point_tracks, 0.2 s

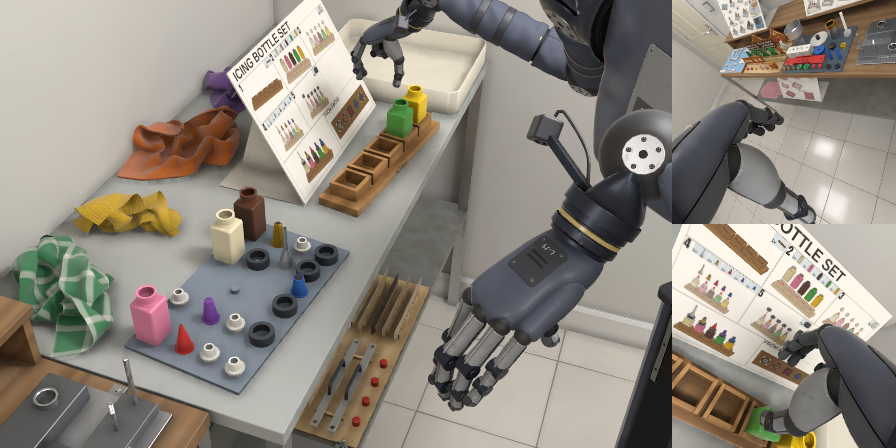R 85 -292 1664, 2 77 64, -87 -31 39, 62, tips 15 8 124, 23 85 126, 6 85 126, -10 40 65, -22 39 59. L 145 120 757, 0 79 61, 90 -27 34, 96, tips 15 12 123, 21 -106 124, 4 -106 125, -13 -107 122, -28 -104 102. Camera 997, 0 -79 -62
0: (378.6, 19.5, 1.588)
1: (396.2, 80.4, 1.648)
2: (359.5, 70.6, 1.680)
3: (0.015, 0.008, 0.124)
4: (0.023, 0.085, 0.126)
5: (0.006, 0.085, 0.126)
6: (-0.010, 0.040, 0.065)
7: (-0.022, 0.039, 0.059)
10: (513.2, 253.6, 0.683)
11: (548.3, 335.3, 0.777)
12: (441.0, 376.9, 0.737)
13: (0.015, 0.012, 0.123)
14: (0.021, -0.106, 0.124)
15: (0.004, -0.106, 0.125)
16: (-0.013, -0.107, 0.122)
17: (-0.028, -0.104, 0.102)

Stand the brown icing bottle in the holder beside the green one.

0: (359.8, 23.4, 1.553)
1: (378.3, 85.7, 1.613)
2: (341.2, 75.9, 1.645)
3: (0.015, 0.009, 0.124)
6: (-0.010, 0.040, 0.066)
10: (512.6, 253.8, 0.684)
11: (547.7, 335.3, 0.777)
12: (440.4, 377.1, 0.737)
